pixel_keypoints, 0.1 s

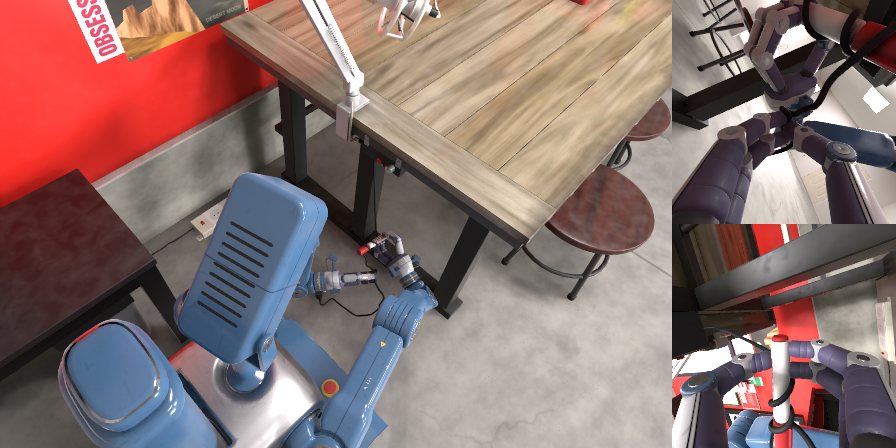R 140 35 1369, -50 -83 24, -38 46 81, 11, tips 0 -18 131, 12 11 131, -12 10 129. L 111 163 1358, 99 -10 -9, -11 -17 -98, 0, tips 0 8 145, 12 -5 147, -12 0 146. Camera 1491, 3 -58 -81

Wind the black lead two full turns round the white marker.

R563564506546512509542515503t500524483i500482489m500483491 L497583494535576492536577499t500463472i500531479m500528480
